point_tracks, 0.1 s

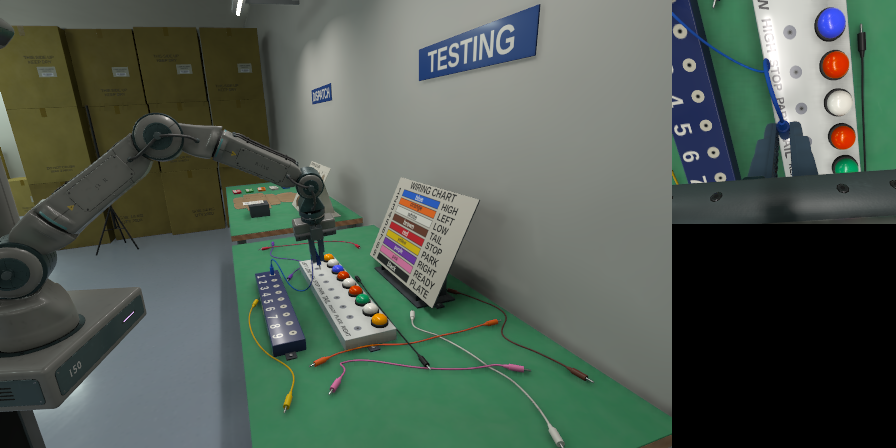R -52 93 1028, 8 89 45, 97 -18 17, 10. Base. Camera 514, -6 -96 -28
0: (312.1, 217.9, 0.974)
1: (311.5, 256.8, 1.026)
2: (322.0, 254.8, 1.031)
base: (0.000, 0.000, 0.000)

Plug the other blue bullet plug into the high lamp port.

0: (314.2, 218.2, 0.990)
1: (313.6, 252.4, 1.058)
2: (320.5, 251.3, 1.061)
